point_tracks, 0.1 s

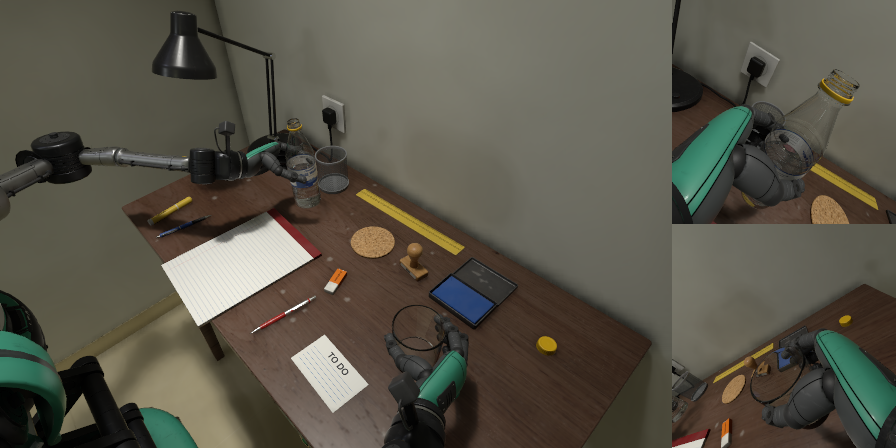R 121 167 647, -27 -36 89, 95 -26 18, 68, tips 15 8 125, 20 91 126, 4 92 125, -13 92 121, -28 91 108. L -70 -123 956, 91 39 12, -20 68 -71, 51, tips 16 -12 124, 20 -77 125, 3 -80 125, -13 -80 122, -28 -88 110. Camera 688, -8 -74 -67
0: (455.4, 387.7, 0.540)
1: (387.5, 341.0, 0.639)
2: (440.1, 323.3, 0.656)
3: (0.015, 0.008, 0.125)
4: (0.020, 0.091, 0.126)
5: (0.004, 0.092, 0.125)
6: (-0.013, 0.092, 0.121)
7: (-0.028, 0.091, 0.108)
10: (254.3, 146.6, 0.942)
11: (299.7, 178.0, 0.931)
12: (307.7, 159.6, 0.981)
13: (0.016, -0.012, 0.124)
14: (0.020, -0.077, 0.125)
15: (0.003, -0.080, 0.125)
16: (-0.013, -0.080, 0.122)
17: (-0.028, -0.088, 0.110)

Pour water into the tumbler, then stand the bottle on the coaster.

0: (454.9, 387.8, 0.540)
1: (391.5, 339.6, 0.640)
2: (435.4, 324.7, 0.654)
3: (0.018, 0.037, 0.121)
4: (0.020, 0.075, 0.126)
5: (0.004, 0.084, 0.125)
6: (-0.012, 0.088, 0.121)
7: (-0.028, 0.092, 0.108)
10: (253.8, 146.6, 0.942)
11: (300.2, 175.9, 0.935)
12: (306.5, 161.3, 0.975)
13: (0.017, -0.045, 0.117)
14: (0.020, -0.058, 0.122)
15: (0.004, -0.070, 0.123)
16: (-0.012, -0.075, 0.121)
17: (-0.028, -0.089, 0.110)
